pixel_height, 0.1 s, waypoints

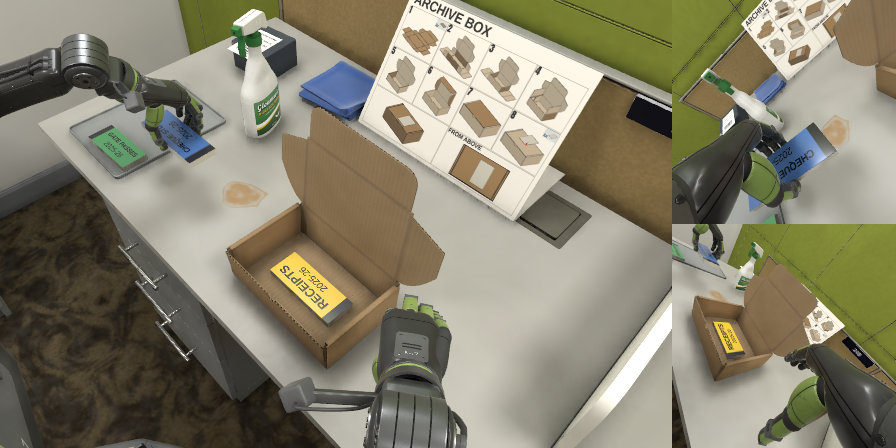R 76 607 303, 4 97 24, 18 -25 95, 96, tips 15 -12 123, 21 106 124, 4 106 126, -13 107 122, -28 104 102. L -289 651 773, -1 100 1, -74 0 -67, 52, tips 16 -16 124, 21 -83 125, 4 -83 125, -12 -83 121, -27 -79 109. Base. Camera 781, 1 76 65, 100 -1 0

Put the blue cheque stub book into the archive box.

R392357173500500500500t500500500i500500500m500500500r500500500l500499500 L196155136499503500486t500470492i500517498m501512498r500503500l500500500 B500500500
